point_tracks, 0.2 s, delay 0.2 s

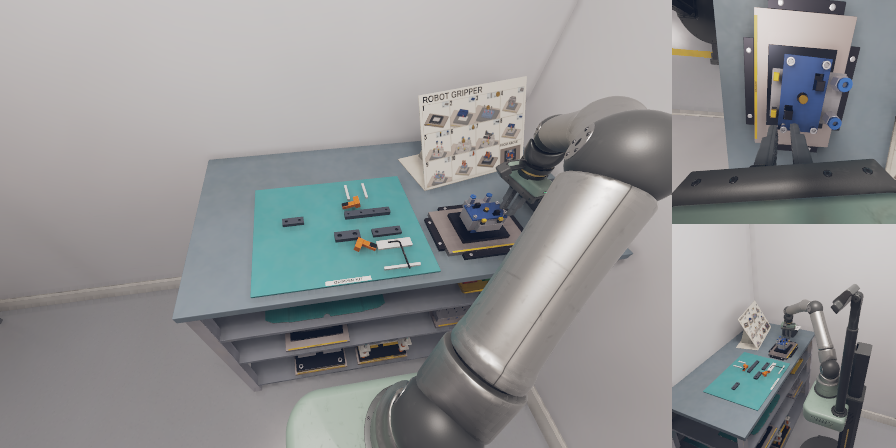R 465 -43 770, 0 66 75, -31 -71 63, 16. Base. Head -9 49. Camera 661, 0 -66 -75
0: (530.1, 171.7, 0.680)
1: (511.9, 211.6, 0.759)
2: (502.8, 202.6, 0.781)
base: (0.000, 0.000, 0.000)
head: (-0.152, 0.850)

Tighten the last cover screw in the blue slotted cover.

0: (528.7, 173.9, 0.685)
1: (508.8, 211.3, 0.768)
2: (503.7, 206.2, 0.781)
head: (-0.154, 0.849)
